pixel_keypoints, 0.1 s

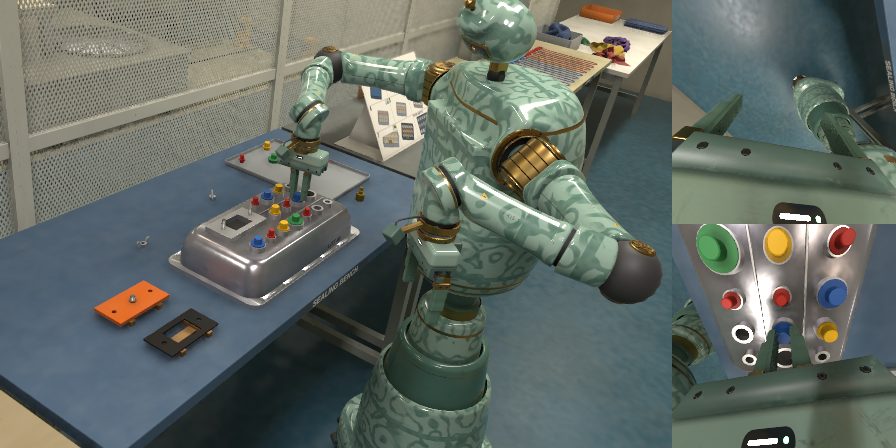R -91 -73 1607, -14 86 48, -92 -30 26, 17. L 144 122 1130, -15 86 48, -22 -50 84, 110. Base. Camera 839, 15 -86 -48

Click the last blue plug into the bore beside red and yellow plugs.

R468386500472458498453449501 L598515500
